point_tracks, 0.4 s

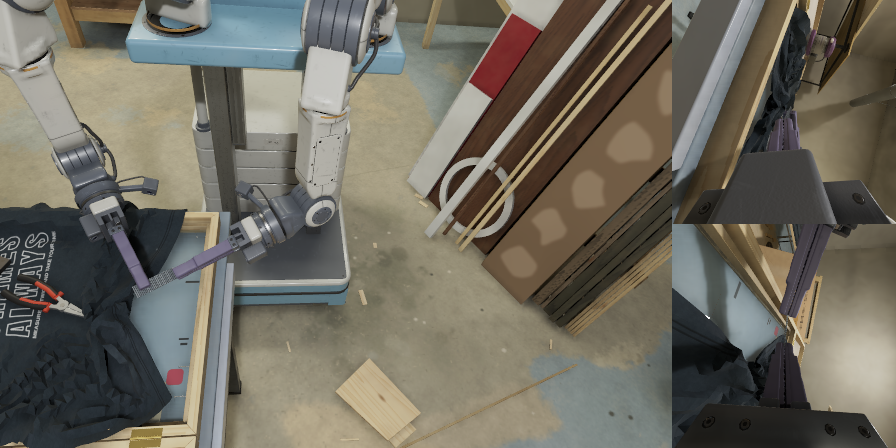R -305 92 705, 51 84 -18, 29 -36 -89, 0. L -250 76 726, -86 46 -21, 10 -27 -96, 0. Camera 702, 10 -63 -77
0: (109.3, 217.5, 0.726)
1: (142.2, 282.7, 0.714)
2: (141.0, 279.6, 0.696)
10: (248.0, 235.4, 0.752)
11: (180.0, 269.0, 0.716)
12: (182.9, 271.1, 0.736)

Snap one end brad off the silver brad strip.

0: (107.9, 217.9, 0.725)
1: (139.7, 283.8, 0.712)
2: (138.5, 280.6, 0.694)
10: (242.6, 232.7, 0.720)
11: (176.6, 270.3, 0.714)
12: (182.3, 270.7, 0.733)
